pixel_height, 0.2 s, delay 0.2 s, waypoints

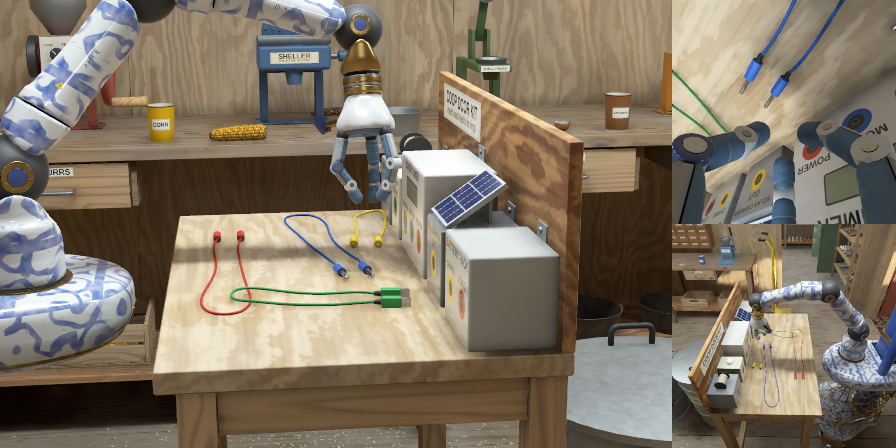R 49 354 1673, 7 97 -24, 95 1 31, 26, tips 0 -21 147, 18 10 147, -18 10 147. Base. Camera 474, 0 23 97, 100 1 0

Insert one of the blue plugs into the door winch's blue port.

R370215084501499499501t500500500i500500500m500500500 B501499500
